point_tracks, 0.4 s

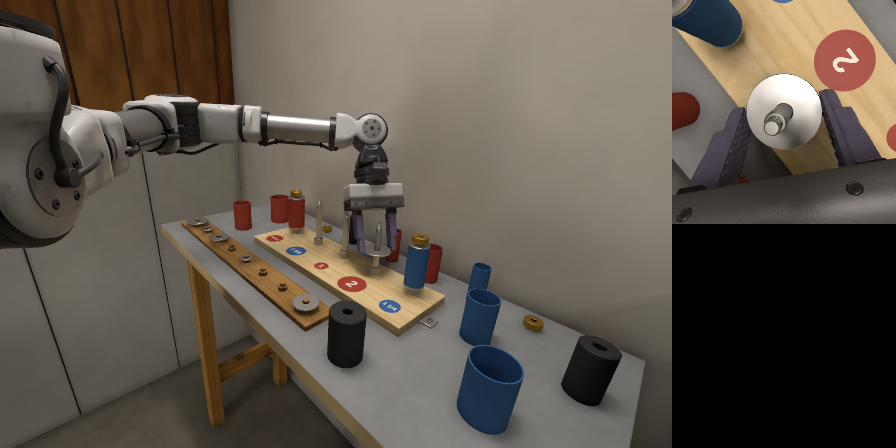R 80 43 607, 7 100 -3, -96 6 -27, 53. Base. Camera 327, 4 -94 -35
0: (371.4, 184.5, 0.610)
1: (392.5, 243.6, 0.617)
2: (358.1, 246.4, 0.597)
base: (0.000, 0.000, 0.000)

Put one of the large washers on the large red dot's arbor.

0: (369.9, 200.5, 0.622)
1: (389.4, 258.5, 0.628)
2: (358.4, 261.5, 0.609)
